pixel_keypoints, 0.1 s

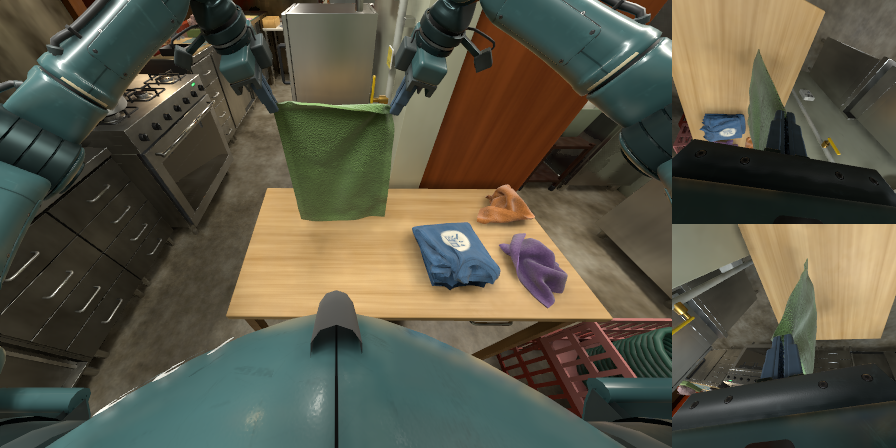R 126 -246 468, -24 35 91, -8 92 -38, 4. L -134 -249 467, 24 34 91, -9 -92 37, 3. Base. Head 0 49. Camera 1409, 0 -66 -75

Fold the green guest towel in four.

R596232498559319496559328501 L398228498435316496435325501 B494522500
